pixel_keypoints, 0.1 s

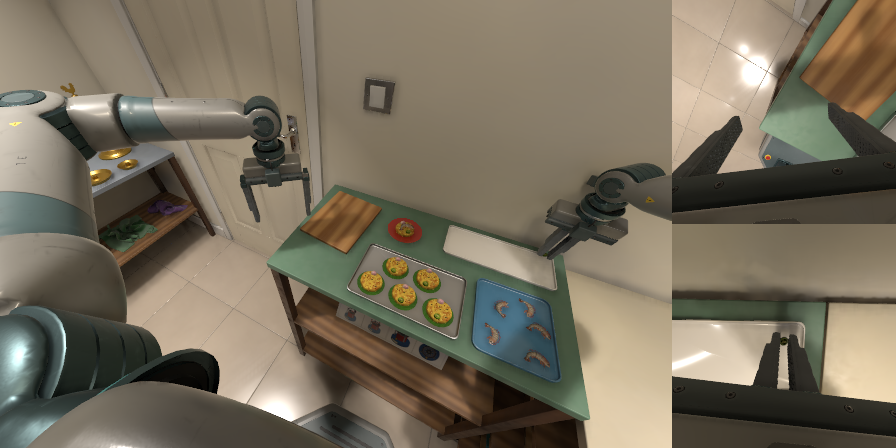R 589 80 671, 8 61 79, 82 41 -40, 12. L -147 -30 668, 0 70 71, 98 -14 13, 128. Base. Camera 578, 0 -70 -71

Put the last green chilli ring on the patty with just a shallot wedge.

R722498473691535473700543472 L439428500 B500500500
